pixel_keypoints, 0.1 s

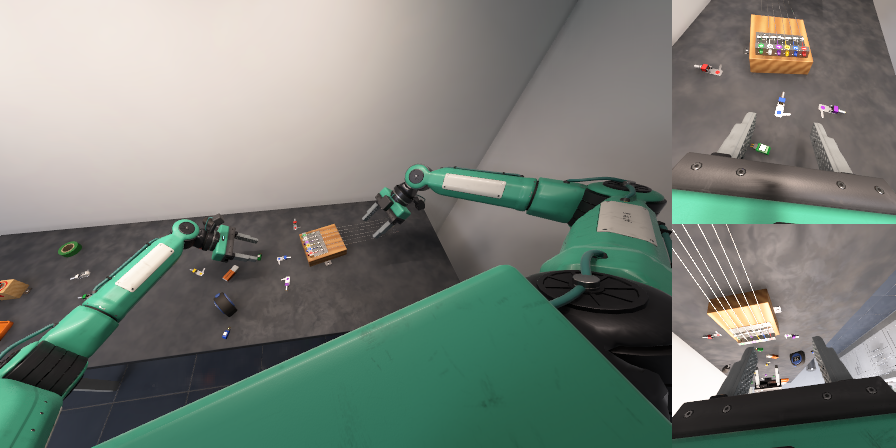R 117 7 735, -59 66 46, 37 73 -58, 66. L -286 89 777, 78 28 57, 18 77 -61, 66. Base. Head -22 51. Camera 760, 0 -62 -78

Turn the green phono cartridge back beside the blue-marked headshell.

R560463500 L376528432417551450415521451 B500500500
